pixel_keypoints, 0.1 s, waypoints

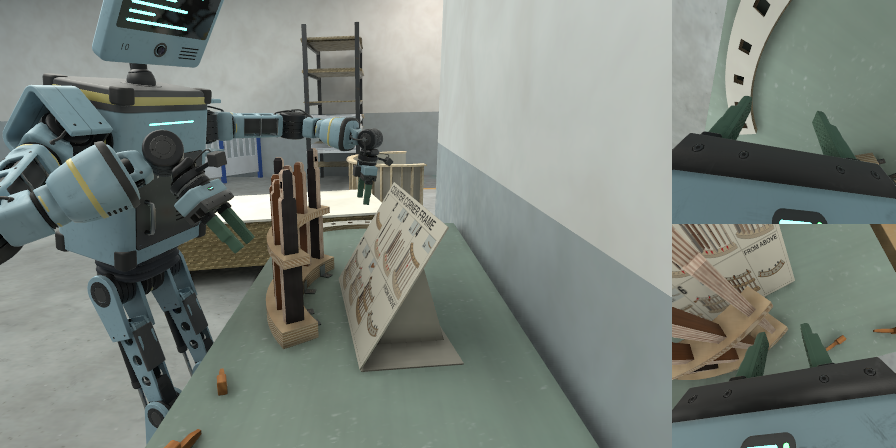R -175 31 802, 65 75 9, -18 27 -95, 44. L 97 -94 1547, -10 94 32, 18 33 -93, 82. Base. Camera 471, -2 -96 -27

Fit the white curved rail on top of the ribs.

R361450500411515500398531500 L531421547530473544528464543 B500500500
